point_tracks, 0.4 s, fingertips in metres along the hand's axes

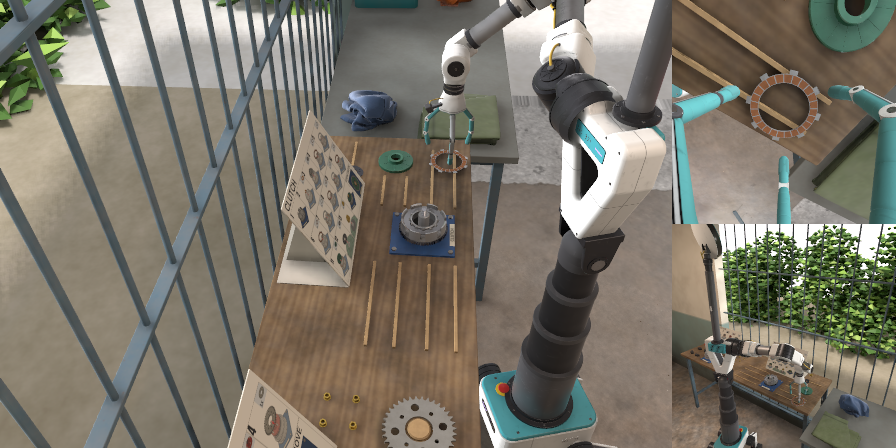R 347 -235 1971, 5 73 68, 6 -68 73, 124, tips 0 -69 200, 59 34 200, -60 34 200. Base. Camera 1257, -5 -73 -68
0: (450.4, 113.8, 1.889)
1: (449.1, 161.1, 1.918)
2: (445.9, 133.3, 2.023)
3 thumb: (0.000, -0.069, 0.200)
4 index: (0.059, 0.034, 0.200)
5 middle: (-0.060, 0.034, 0.200)
base: (0.000, 0.000, 0.000)

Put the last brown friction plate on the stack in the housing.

0: (450.7, 113.5, 1.892)
1: (449.6, 160.6, 1.922)
2: (446.1, 132.6, 2.026)
3 thumb: (0.000, -0.069, 0.199)
